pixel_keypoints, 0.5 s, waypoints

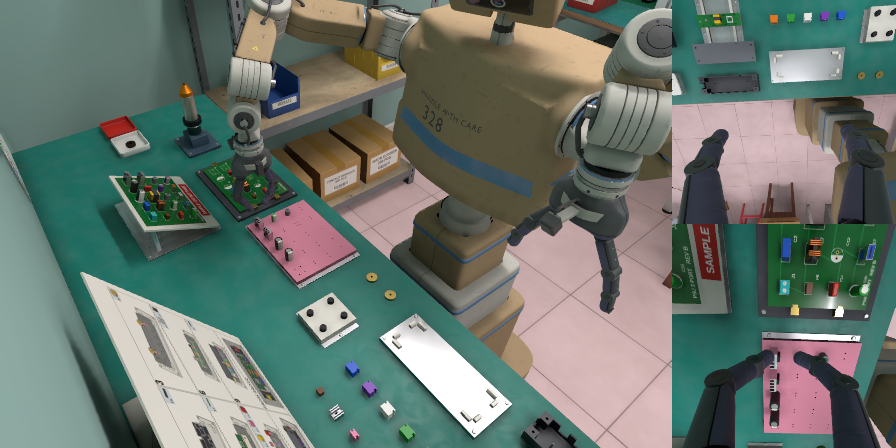R -181 -49 1106, 0 73 69, 80 -41 43, 22, tips 0 -19 146, 0 19 146. L 308 62 663, 0 73 68, -59 -55 59, 126, tips 0 75 146, 0 -74 147. Base. Camera 787, 0 -73 -68

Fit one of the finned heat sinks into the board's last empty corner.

R427440474422510474441496477t500500500i500501500 L752467499677521499768617500 B500500500
